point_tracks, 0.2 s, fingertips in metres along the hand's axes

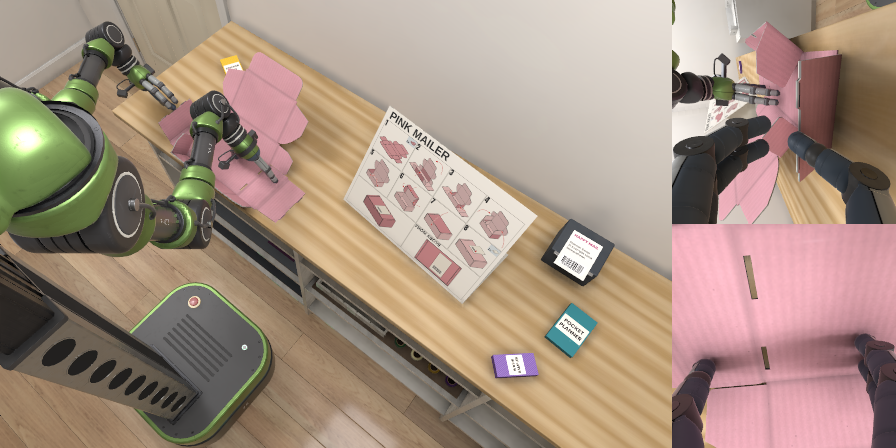R -230 -168 1331, 10 32 94, -77 -57 28, 126, tips 0 -71 147, 12 70 148, -12 74 147. L -480 -347 1357, 74 67 6, -20 14 97, 15, tips 0 12 143, 12 -20 147, -12 -20 147. Base. Camera 1117, 0 -47 -88
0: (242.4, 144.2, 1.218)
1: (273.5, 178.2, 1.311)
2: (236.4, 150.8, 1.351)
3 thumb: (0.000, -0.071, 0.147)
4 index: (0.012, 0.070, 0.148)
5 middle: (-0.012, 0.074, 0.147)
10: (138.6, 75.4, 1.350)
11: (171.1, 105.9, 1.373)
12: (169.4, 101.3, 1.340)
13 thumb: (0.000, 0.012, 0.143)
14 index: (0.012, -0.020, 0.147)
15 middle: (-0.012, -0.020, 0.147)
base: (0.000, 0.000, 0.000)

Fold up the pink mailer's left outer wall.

0: (242.1, 147.4, 1.229)
1: (273.5, 180.8, 1.319)
2: (237.5, 155.0, 1.363)
3 thumb: (0.000, -0.072, 0.147)
4 index: (0.012, 0.063, 0.150)
10: (132.0, 74.5, 1.389)
11: (164.0, 104.5, 1.413)
12: (160.7, 97.4, 1.365)
13 thumb: (0.000, 0.027, 0.147)
14 index: (0.012, -0.019, 0.147)
